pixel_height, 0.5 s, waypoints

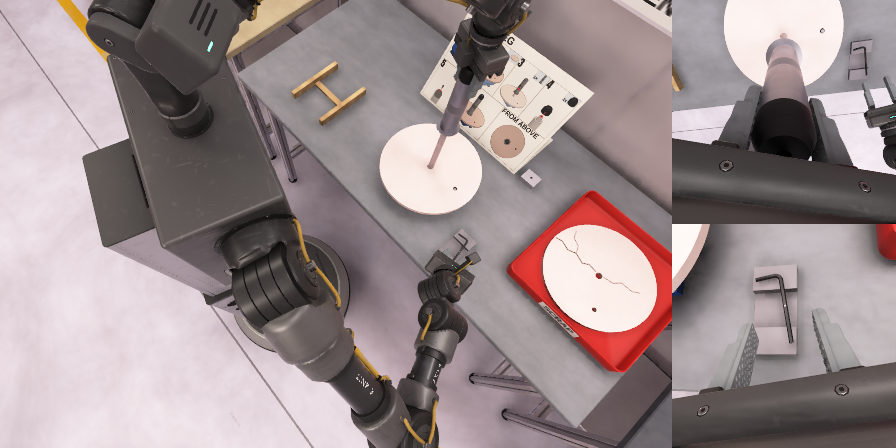R 294 1003 261, 44 72 54, 77 0 -63, 50. L 254 657 554, 0 100 0, 34 0 -94, 41. Base. Camera 1086, -3 94 34, 100 3 0

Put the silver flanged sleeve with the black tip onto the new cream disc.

R456258083 L447125278500500500490 B500500500
